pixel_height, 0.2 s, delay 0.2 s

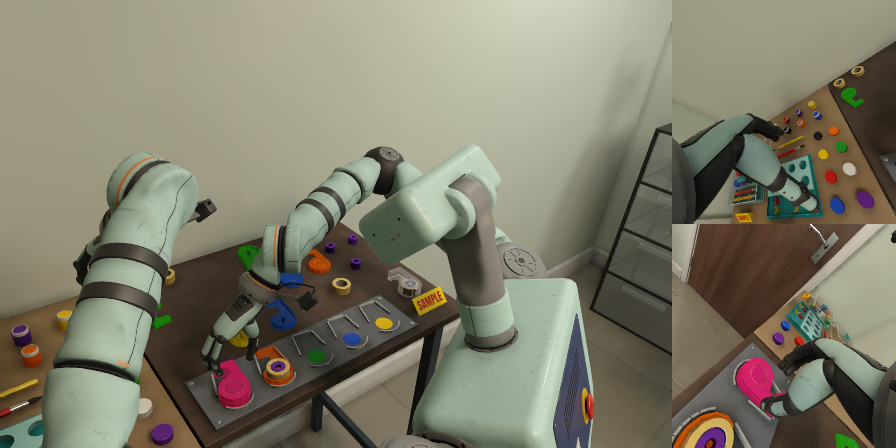R -127 624 641, 0 100 0, -80 0 -59, 43, tips 13 12 105, 17 67 105, 3 67 106. L -256 434 559, 0 100 0, 88 0 -47, 81, tips 13 10 103, 18 -89 104, 3 -90 105. Base. Camera 689, 3 49 87, 100 -6 0

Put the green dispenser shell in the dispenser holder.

R237326068500503500517t500491500i500508500m500509500 L119293254500500500500 B500500500
